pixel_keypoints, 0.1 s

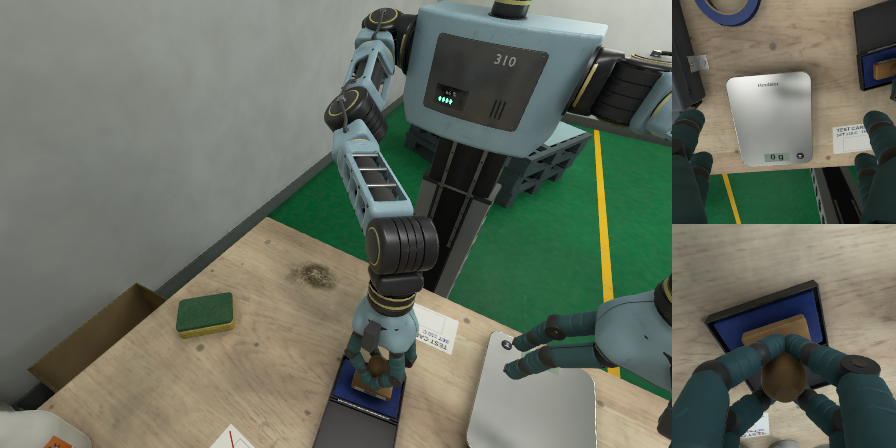R 62 218 481, -6 88 47, 82 31 -48, 0, tips 19 -5 131, 19 6 131, -19 6 131, -19 -6 130. L 248 166 314, -5 74 67, -81 -42 41, 112, tips 19 66 131, 19 -66 131, -19 -66 131, -19 66 131. Camera 1450, 5 -74 -67

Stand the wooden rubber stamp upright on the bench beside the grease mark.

R551624501533708503548721498t500508496i500488494m500488494r500512494 L846655501682693500836822500
